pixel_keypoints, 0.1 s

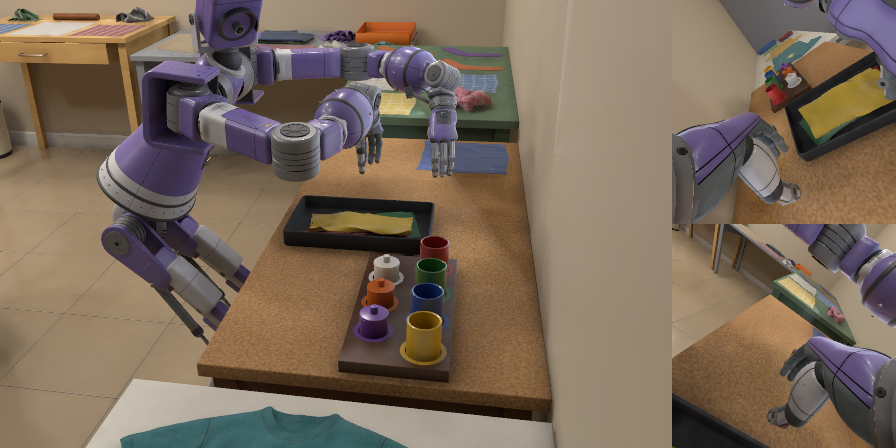R 70 -151 1739, 2 90 44, 20 -43 88, 50, tips 15 14 124, 21 79 125, 4 80 125, -13 79 122. L 246 -139 1703, 3 90 43, 5 -43 90, 50, tips 15 -14 124, 21 -79 125, 4 -79 125, -13 -80 121. Base. Camera 1541, -2 -90 -44

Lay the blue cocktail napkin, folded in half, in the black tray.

R536339522534415520538399523t500499500i500500500m500500500r500500500 L609343521606404522608421519t500500500i500500500m500500500r500500500 B500500500
